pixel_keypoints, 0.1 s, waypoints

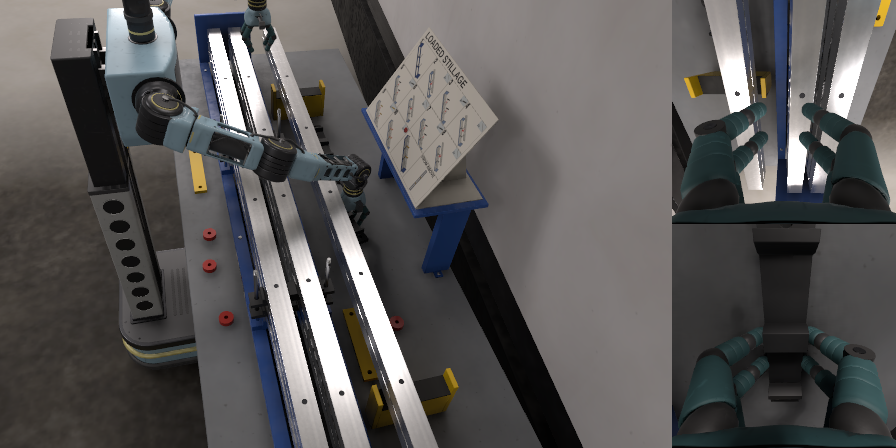R 40 -8 1710, -8 67 74, 87 -32 38, 34, tips 19 -24 130, 19 27 131, -19 26 131, -19 -24 130. L -260 -600 1824, -8 67 74, -96 14 -23, 36, tips 19 26 131, 19 -26 131, -19 -26 131, -19 26 131. Base. Camera 1265, 8 -67 -74

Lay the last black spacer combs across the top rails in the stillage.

R518448494509492496520486492t500523491i500463483m500463482r500534484 L421181500415233501429232499i500500500m500500500r500501500 B500501500
